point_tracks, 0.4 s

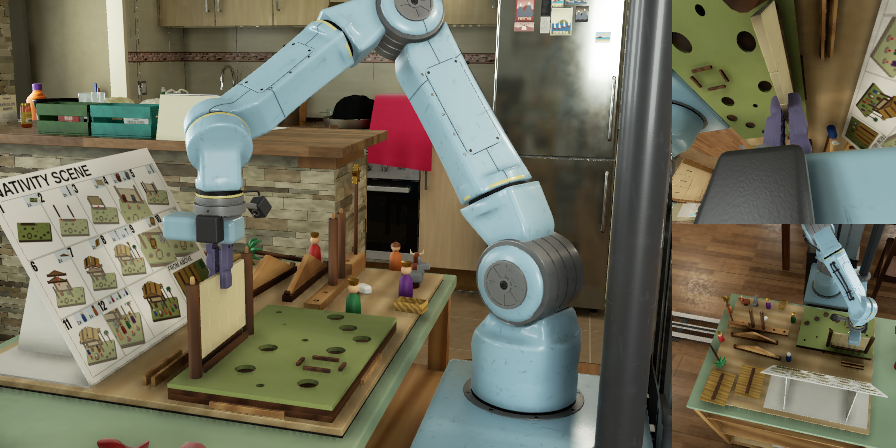R -156 74 1086, 0 98 21, -95 -6 29, 5. Base. Camera 446, 0 -98 -21
0: (218.5, 190.7, 1.061)
1: (229.3, 278.3, 1.082)
2: (212.6, 276.7, 1.090)
base: (0.000, 0.000, 0.000)

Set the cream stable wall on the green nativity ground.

0: (219.6, 191.3, 1.061)
1: (228.7, 278.7, 1.083)
2: (215.3, 277.5, 1.089)
